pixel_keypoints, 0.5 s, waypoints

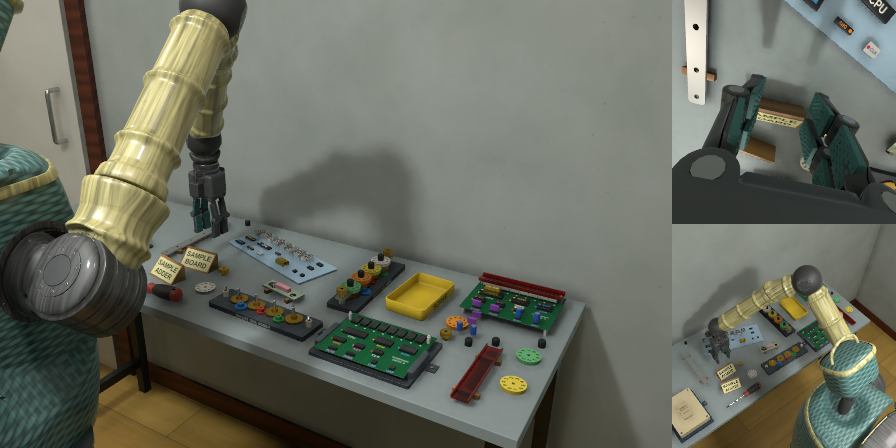R -322 5 1626, 0 92 38, 84 21 -51, 48. Base. Camera 715, 0 -93 -38

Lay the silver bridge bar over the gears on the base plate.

R357421562353480560371487561 B500500500
